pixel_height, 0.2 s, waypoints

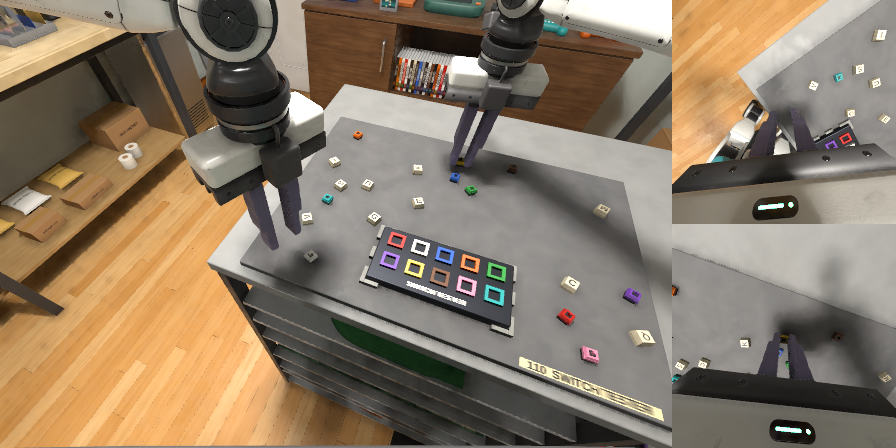R 234 370 447, 0 100 0, 98 1 -21, 15. L -73 328 245, 0 100 0, 74 0 68, 26. Base. Head 0 52. Camera 412, 0 79 62, 100 0 0

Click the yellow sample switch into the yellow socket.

R463151066500501500497 L280230084 B500500500
